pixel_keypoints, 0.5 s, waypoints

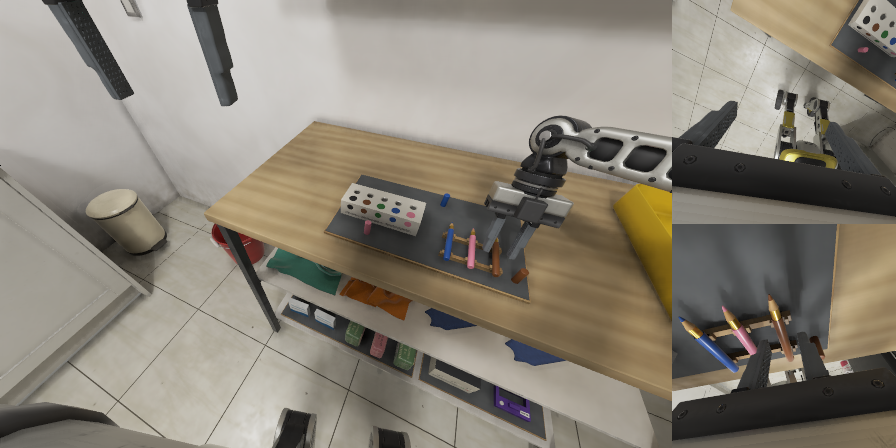R 325 48 469, -15 89 44, 91 30 -28, 34. L -168 -138 240, 0 69 73, 99 11 -11, 110. Base. Camera 418, 0 -69 -73

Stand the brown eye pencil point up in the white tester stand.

R688459526644535524673549524 L240081500394300501278291501 B500500500
